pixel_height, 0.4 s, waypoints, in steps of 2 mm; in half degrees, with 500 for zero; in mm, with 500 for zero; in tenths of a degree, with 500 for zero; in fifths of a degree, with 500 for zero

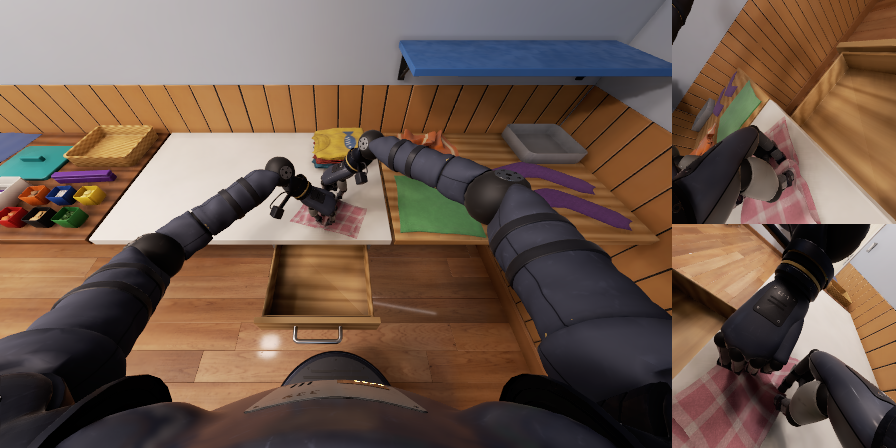R -5 541 508, 4 100 -1, -99 4 14, 0, tips 16 40 123, 16 55 124, 7 45 63, -10 43 56, -22 42 51. L -36 564 428, 2 99 14, -98 -1 20, 0, tips 15 -40 123, 17 -55 124, 6 -45 63, -11 -43 56, -22 -42 51. Base. Head 0 53. Camera 1378, 0 80 60, 100 0 0

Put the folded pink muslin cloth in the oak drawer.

R333195423500500499500t501512495i502489496m500500500r500500500l501499501 L324219413500499500501t500495499i500504499m500500500r500500500l501501500
